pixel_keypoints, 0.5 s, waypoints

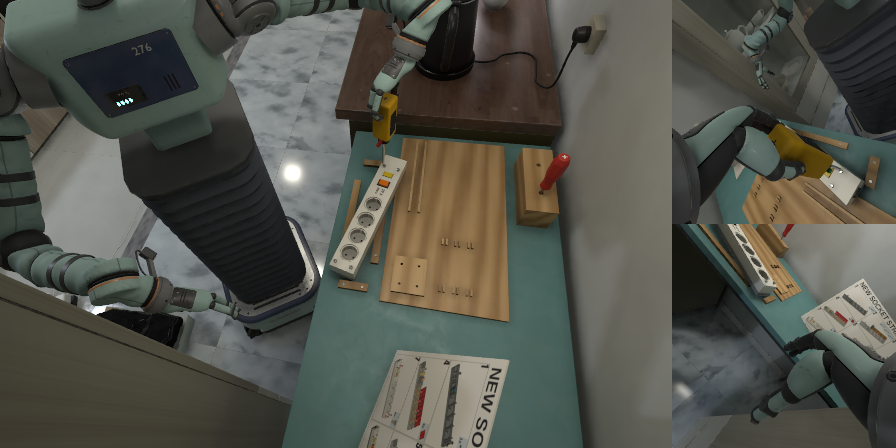R -254 177 750, 10 50 86, 99 4 -13, 81, tips 13 -10 103, 18 89 104, 3 90 105. L 105 -251 791, 9 50 86, 67 -67 32, 37, tips 13 -14 104, 18 -64 105, 4 -63 105. Base. Camera 819, -9 -50 -86

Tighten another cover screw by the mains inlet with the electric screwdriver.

R351597500t500500500 L549251497553316495542334500t503477495i500516497m500506498 B500500500
